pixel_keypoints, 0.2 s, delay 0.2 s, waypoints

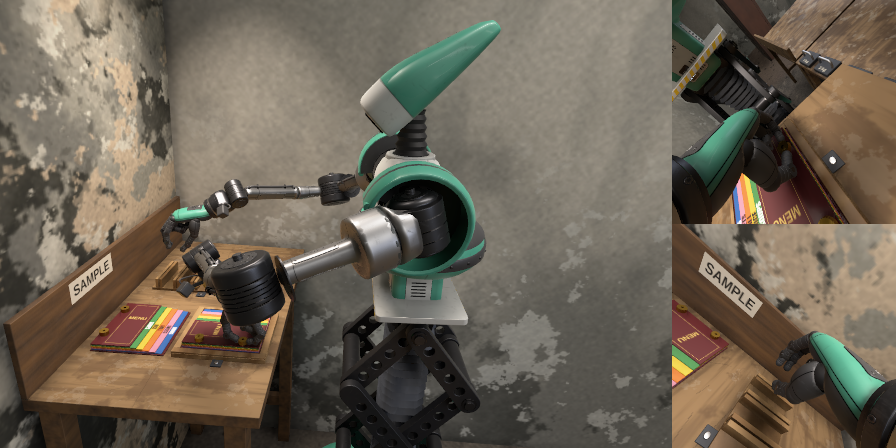R -444 59 1204, -39 88 28, -91 -32 -26, 21, tips 15 29 125, 24 65 125, 6 65 125, -10 40 66, -21 39 60. L -211 273 989, -6 94 35, -97 -13 18, 7, tips 19 -31 107, 18 -62 108, 7 -45 63, -10 -43 56, -22 -42 51. Base. Camera 1500, 6 -94 -35

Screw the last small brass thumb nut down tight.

R354472500350534501332526499t500500499i500500500m500500500r500500500l501500499 L407608500401674499415678501t500502500i500498500m500501500r500501500l501500500 B500500500
